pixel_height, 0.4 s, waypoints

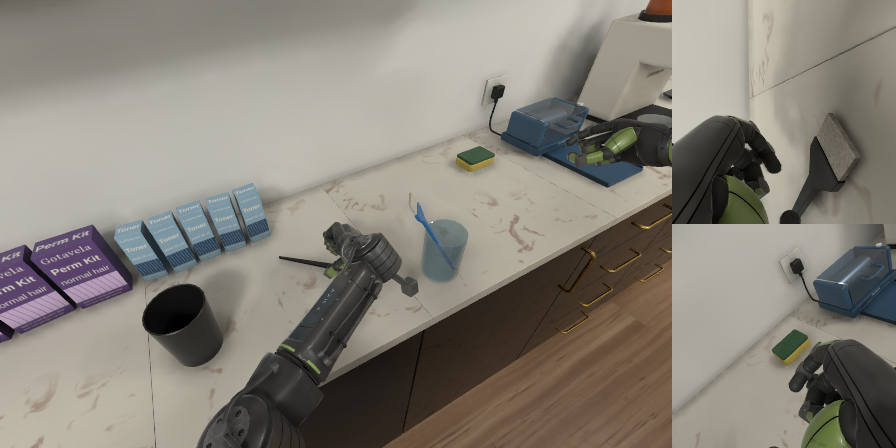R 399 329 532, -80 50 34, 45 10 89, 33, tips 15 14 109, 15 80 111, 6 44 74, -10 40 66, -21 39 59. L -51 537 478, -63 75 20, -26 4 -96, 21, tips 16 -22 107, 17 -72 108, 6 -43 74, -10 -40 66, -21 -39 60. Camera 559, -5 67 74, 100 7 0

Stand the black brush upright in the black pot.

R565150229500500500501t500499501i500500499m500500500r500500500l500500500 L330260013500500500492t501494499i501510498m500500499r500500499l500500499
